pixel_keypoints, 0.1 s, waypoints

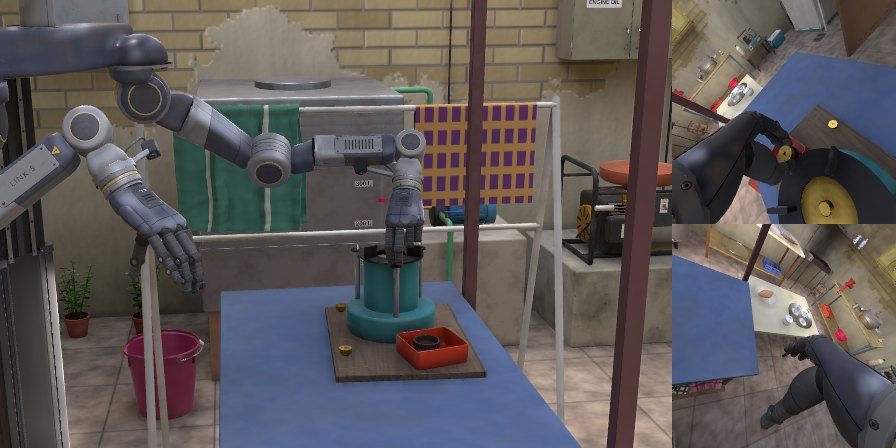R -250 77 1289, 0 97 26, 88 12 -46, 96, tips 15 -12 123, 21 106 124, 4 106 125, -13 107 122, -28 104 102. L 124 68 1819, 0 97 26, 16 -25 95, 18, tips 16 -30 124, 24 -63 125, 6 -64 125, -10 -42 56, -22 -42 51. Base. Camera 735, -1 -97 -26

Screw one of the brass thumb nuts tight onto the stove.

R324458499298568499360586499 L560465499559547495558552503t500499500i500500500r500500500l500500500 B500500500
